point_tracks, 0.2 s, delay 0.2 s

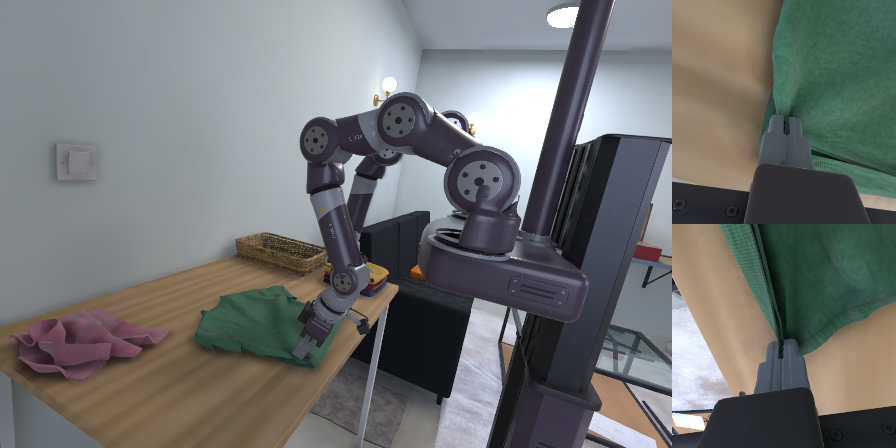R 33 255 1001, -2 99 17, -90 -9 43, 3. L -81 285 730, -49 79 36, 20 -30 93, 3. Base. Camera 463, 14 -97 -19
0: (346.6, 268.1, 0.981)
1: (349.2, 306.1, 0.996)
2: (342.4, 304.7, 1.006)
10: (324.8, 312.3, 0.687)
11: (300.8, 345.8, 0.741)
12: (297.7, 352.6, 0.719)
base: (0.000, 0.000, 0.000)

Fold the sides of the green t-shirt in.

0: (347.1, 258.9, 0.977)
1: (347.8, 297.2, 0.993)
2: (341.0, 295.5, 1.003)
10: (321.6, 298.8, 0.688)
11: (298.5, 333.8, 0.741)
12: (295.7, 340.6, 0.719)
